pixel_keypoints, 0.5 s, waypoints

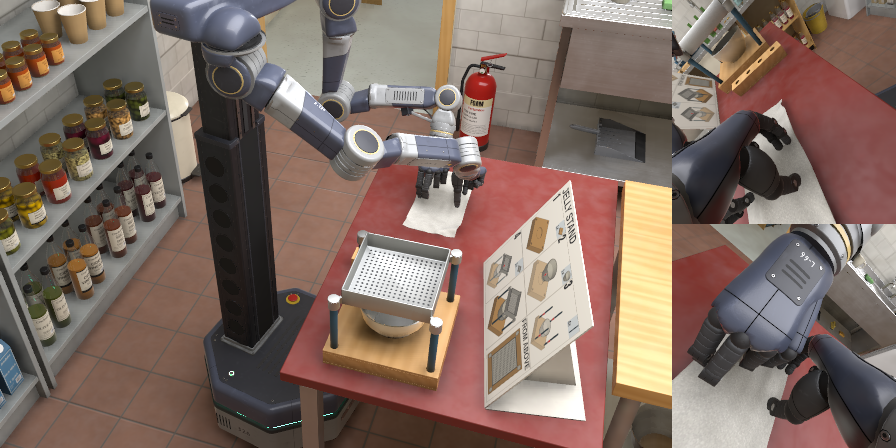R 321 -73 1917, 1 77 64, 32 -61 72, 41, tips 15 18 125, 24 74 126, 7 75 126, -10 40 66, -22 39 59. L 238 -96 1947, 0 77 64, 33 -61 72, 42, tips 15 -18 125, 24 -75 126, 7 -75 125, -10 -40 66, -22 -39 59. Base. Camera 1205, 0 -77 -64

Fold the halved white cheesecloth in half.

R626409506619472510622458502t500508500i500488500m500490500r500500500l500500499 L591397506590445503586461509t500497499i500511500m500510500r500500500l500500500 B500500500
